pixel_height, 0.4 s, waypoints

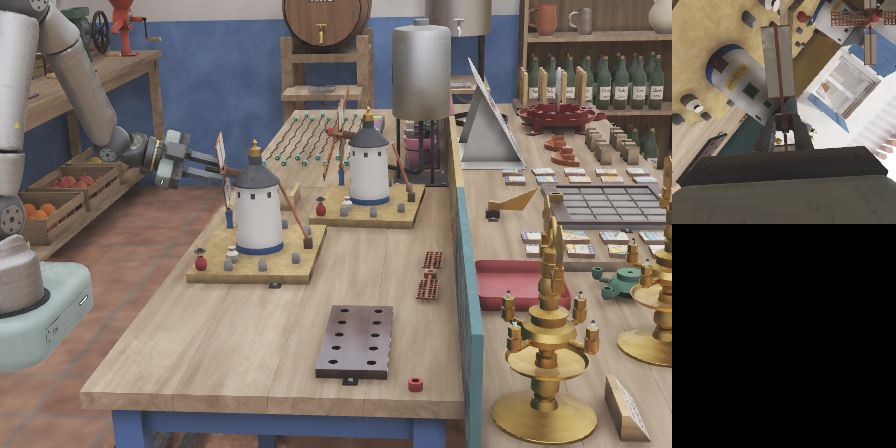R -257 458 1805, 94 31 12, 14 -71 69, 23. Base. Camera 647, -1 31 95, 100 3 0

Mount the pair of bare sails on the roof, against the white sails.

R217170190500501500513 B500500500
